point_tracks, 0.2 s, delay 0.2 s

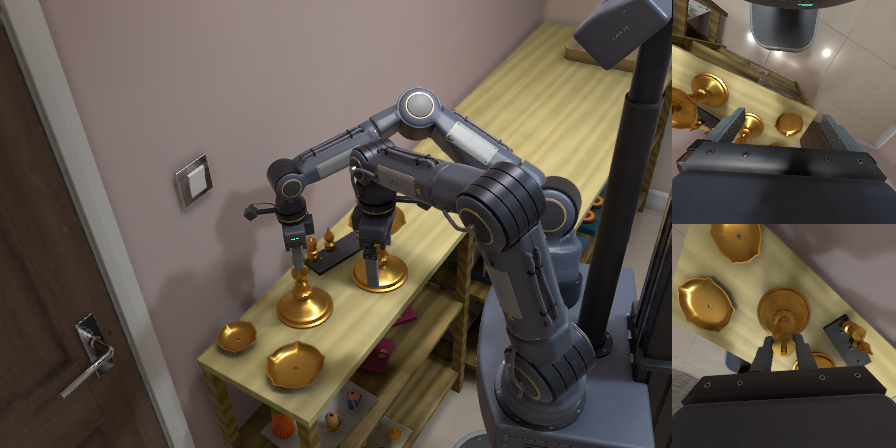R -86 80 1560, 8 78 63, -13 -61 78, 30. L 83 67 1299, 7 78 62, -24 62 -75, 110. Base. Camera 1970, -7 -78 -62
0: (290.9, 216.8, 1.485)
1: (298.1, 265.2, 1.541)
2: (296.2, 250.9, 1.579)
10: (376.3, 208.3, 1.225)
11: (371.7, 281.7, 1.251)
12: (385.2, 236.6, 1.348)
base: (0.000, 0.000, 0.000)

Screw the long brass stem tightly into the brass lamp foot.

0: (290.6, 216.9, 1.485)
1: (293.8, 260.6, 1.554)
2: (299.9, 255.8, 1.565)
10: (376.4, 208.4, 1.224)
11: (371.7, 281.8, 1.251)
12: (385.2, 236.7, 1.348)
